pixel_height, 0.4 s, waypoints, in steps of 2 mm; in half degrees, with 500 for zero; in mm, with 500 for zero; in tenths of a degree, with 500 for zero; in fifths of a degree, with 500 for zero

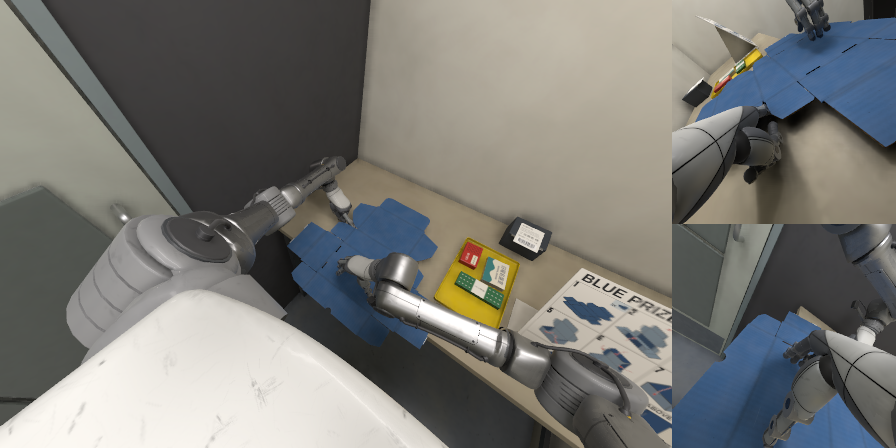R 57 683 321, -2 100 1, -72 -2 69, 104, tips 9 -10 133, 25 113 135, 6 113 135, -11 113 131. L 9 736 640, -4 100 3, -76 -5 64, 0, tips 29 -91 94, 28 -153 108, 6 -34 81, -9 -29 78. Base. Head 39 50. Camera 1507, 0 77 64, 100 0 0

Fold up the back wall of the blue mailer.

R364270409500511499500t500500500i500499500m500500500r500500500 L337219385500500500500t499501500i502495492m500497495r499497495 B500500500
